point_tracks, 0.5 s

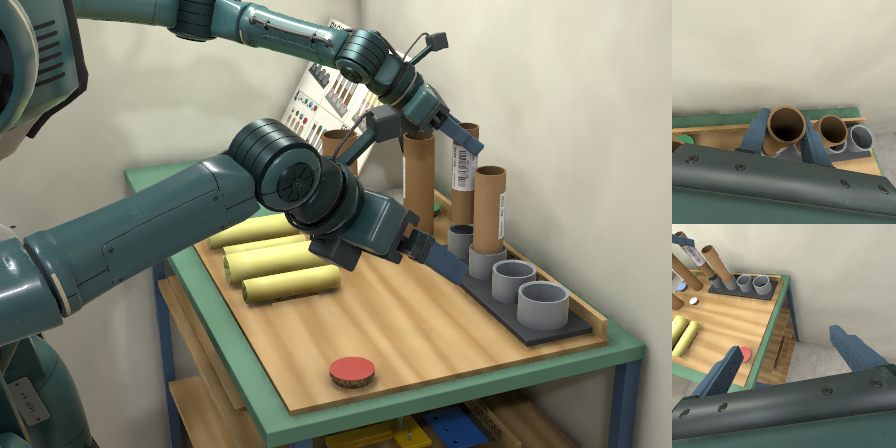R 68 28 952, 57 37 74, 70 25 -66, 110. L 200 -123 1459, 78 55 29, 8 38 -92, 37. Base. Camera 656, -3 -92 -38
0: (334.6, 205.1, 0.864)
1: (356.6, 234.7, 0.996)
2: (457.7, 271.2, 0.909)
10: (408.3, 92.5, 1.424)
11: (473.6, 146.2, 1.433)
12: (465.8, 134.8, 1.485)
base: (0.000, 0.000, 0.000)

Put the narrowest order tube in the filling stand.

0: (334.4, 205.1, 0.864)
1: (356.5, 234.7, 0.996)
2: (457.5, 271.2, 0.909)
10: (407.7, 111.6, 1.436)
11: (471.9, 164.6, 1.447)
12: (465.2, 153.3, 1.495)
